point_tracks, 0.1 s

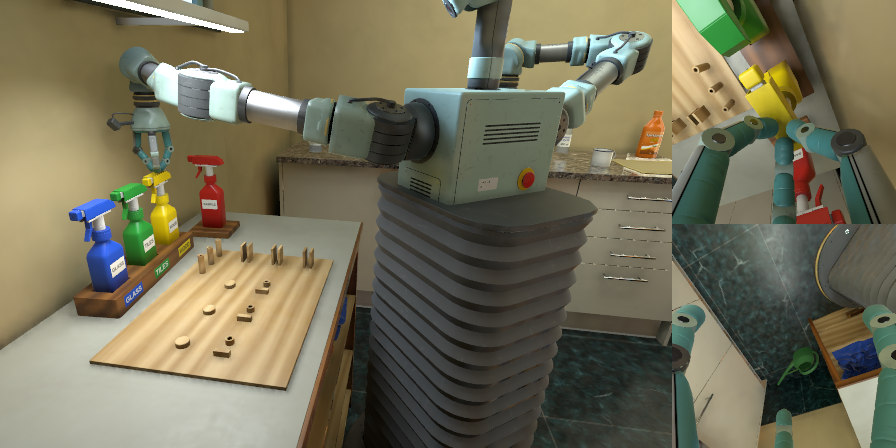R 518 -279 1253, -2 93 36, -90 14 -42, 142, tips 0 -82 147, 71 41 147, -71 41 147. L -468 -151 1027, -2 93 37, -100 -5 7, 9, tips 0 11 147, 13 -7 147, -10 -6 147. Base. Camera 494, 2 -93 -36
0: (504.7, 95.8, 1.209)
1: (516.0, 134.2, 1.287)
2: (479.0, 136.6, 1.219)
3: (0.000, -0.082, 0.147)
4: (0.071, 0.041, 0.147)
5: (-0.071, 0.041, 0.147)
10: (148.3, 117.7, 0.983)
11: (150.0, 164.8, 1.028)
12: (160.7, 165.2, 1.026)
13: (0.000, 0.011, 0.147)
14: (0.013, -0.007, 0.147)
15: (-0.010, -0.006, 0.147)
base: (0.000, 0.000, 0.000)

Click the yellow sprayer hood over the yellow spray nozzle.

0: (504.7, 95.7, 1.209)
1: (516.1, 134.1, 1.286)
2: (479.0, 136.6, 1.219)
10: (148.8, 121.2, 0.986)
11: (152.2, 168.1, 1.031)
12: (159.6, 168.4, 1.029)
13: (0.000, 0.006, 0.147)
14: (0.009, -0.005, 0.147)
15: (-0.005, -0.003, 0.147)
